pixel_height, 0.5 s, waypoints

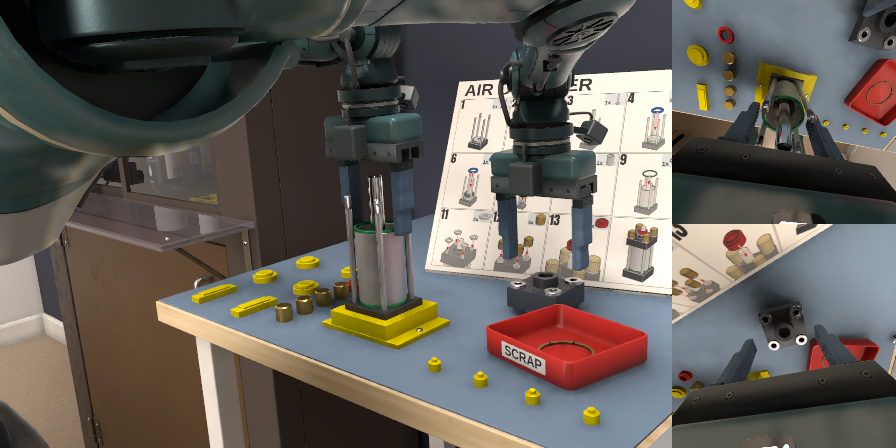R 227 239 803, 1 100 0, 68 -1 -74, 82. L 34 181 792, 0 100 1, 68 1 -73, 66. Base. Camera 310, -2 22 97, 100 8 0

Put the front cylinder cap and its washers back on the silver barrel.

R543252072 L374181174500500500500 B500500500
